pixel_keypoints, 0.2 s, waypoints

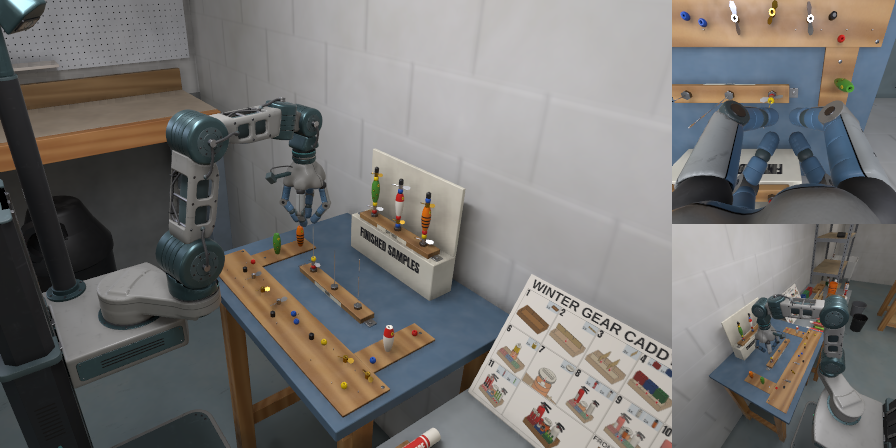R -81 -20 1322, -1 88 48, 17 -47 87, 26, tips 0 -22 157, 22 0 157, 0 22 157, -22 0 157. Base. Camera 784, 1 -88 -47

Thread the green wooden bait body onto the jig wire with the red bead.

R455427531454494527459481531t500498500i504500500m500502500r497500500 B500500500
